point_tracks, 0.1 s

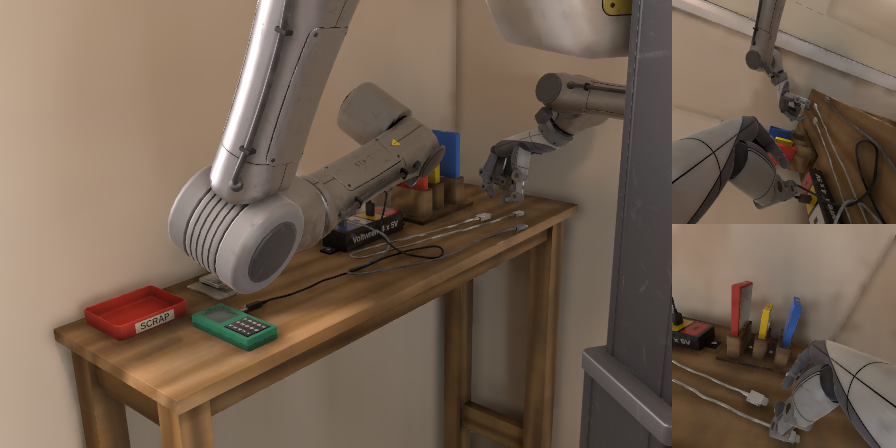R 297 -47 1434, -27 95 16, -54 -29 79, 10, tips 17 32 122, 18 69 124, 7 47 80, -11 43 72. L 97 -71 1246, -19 54 82, -72 49 -50, 9, tips 16 -33 134, 17 -69 135, 7 -47 80, -11 -43 71. Base. Camera 449, -4 -95 -31
0: (517.1, 133.9, 1.414)
1: (502.8, 199.3, 1.422)
2: (491.3, 195.1, 1.445)
3: (0.017, 0.032, 0.122)
4: (0.018, 0.069, 0.124)
5: (0.007, 0.047, 0.080)
6: (-0.011, 0.043, 0.072)
10: (416.8, 130.2, 1.148)
11: (389.7, 182.8, 1.238)
12: (402.1, 174.3, 1.253)
13: (0.016, -0.033, 0.134)
14: (0.017, -0.069, 0.135)
15: (0.007, -0.047, 0.080)
16: (-0.011, -0.043, 0.071)
base: (0.000, 0.000, 0.000)

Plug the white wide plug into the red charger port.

0: (517.1, 134.1, 1.414)
1: (502.7, 199.4, 1.422)
2: (491.3, 195.2, 1.445)
3: (0.017, 0.032, 0.123)
4: (0.018, 0.069, 0.123)
5: (0.007, 0.047, 0.081)
10: (427.8, 132.8, 1.146)
11: (409.2, 181.7, 1.245)
12: (421.2, 171.1, 1.256)
13: (0.015, -0.033, 0.134)
15: (0.006, -0.047, 0.080)
